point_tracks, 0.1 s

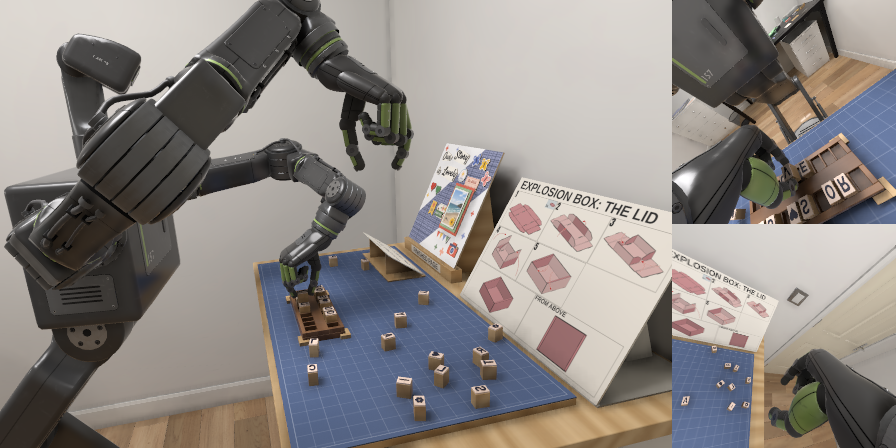R 56 -85 620, 6 96 26, 96 1 -27, 21, tips 15 22 124, 16 72 125, 6 44 74, -10 40 66, -22 39 60. L -73 141 981, 6 96 26, 97 -12 19, 10, tips 15 -28 125, 15 -63 126, 6 -44 72, -10 -40 64, -22 -40 57. Base. Camera 456, -7 -96 -26
0: (373.5, 65.0, 0.589)
1: (361.9, 159.8, 0.625)
2: (392.2, 159.1, 0.614)
3: (0.015, 0.022, 0.124)
4: (0.016, 0.072, 0.125)
5: (0.006, 0.044, 0.074)
6: (-0.010, 0.040, 0.066)
7: (-0.022, 0.039, 0.060)
10: (295.4, 235.3, 0.950)
11: (307.4, 288.6, 0.984)
12: (293.3, 290.7, 0.978)
13: (0.015, -0.028, 0.125)
14: (0.015, -0.063, 0.126)
15: (0.006, -0.044, 0.072)
16: (-0.010, -0.040, 0.064)
17: (-0.022, -0.040, 0.057)
base: (0.000, 0.000, 0.000)

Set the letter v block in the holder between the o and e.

0: (373.5, 65.0, 0.589)
1: (362.0, 159.8, 0.626)
2: (392.2, 159.0, 0.614)
4: (0.015, 0.072, 0.125)
7: (-0.021, 0.039, 0.060)
10: (295.6, 241.4, 0.953)
11: (307.0, 294.4, 0.987)
12: (294.1, 296.3, 0.981)
13: (0.015, -0.030, 0.124)
14: (0.015, -0.060, 0.125)
16: (-0.010, -0.040, 0.065)
17: (-0.021, -0.040, 0.058)
